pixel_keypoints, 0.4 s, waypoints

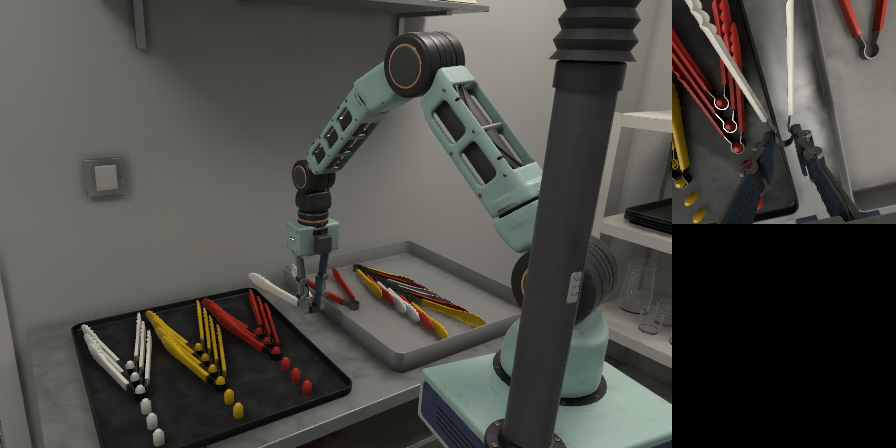R -52 167 1137, -3 95 32, 85 -15 51, 25. Base. Camera 614, 3 -95 -31

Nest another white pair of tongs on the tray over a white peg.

R418562411414647418424643408 B500500500
